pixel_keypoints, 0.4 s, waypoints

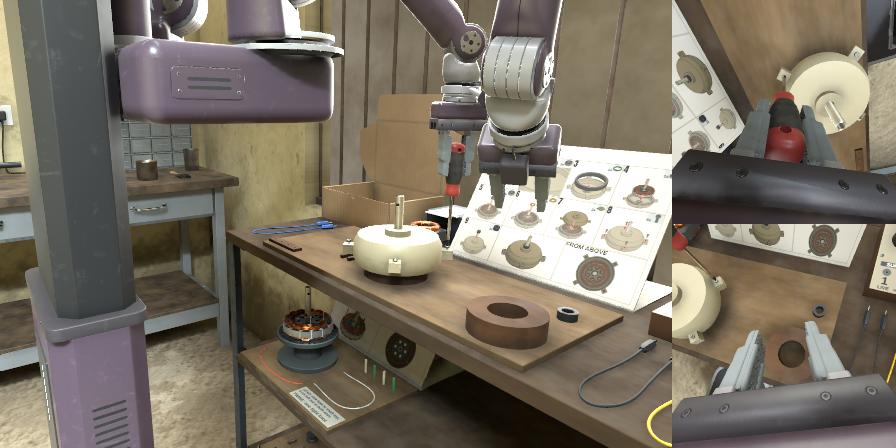R 266 -38 715, 30 61 74, 89 11 -45, 46. L 224 -104 941, -2 97 24, -99 1 -14, 32. Base. Camera 352, 1 -97 -24

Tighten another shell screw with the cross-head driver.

R680368501659457500707463500 L620322501605417521624420481 B500500500
